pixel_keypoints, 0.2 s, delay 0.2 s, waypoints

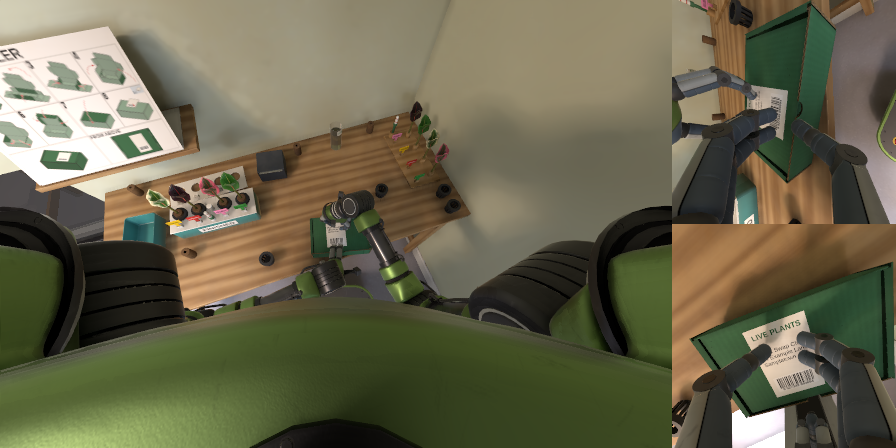R 1 1 875, 3 32 95, 98 16 -8, 28, tips 0 -23 145, 12 22 147, -12 23 146. L 8 107 824, 10 -44 89, 6 90 44, 16, tips 0 17 146, 12 -16 147, -12 -16 147. Base. Head 0 69. Camera 909, 0 -36 -93

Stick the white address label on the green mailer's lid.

R499499459491515462507512468t500498500i500501500m500501500 L501591515504562510504554516t500500500i500500499m500501500 B500500500
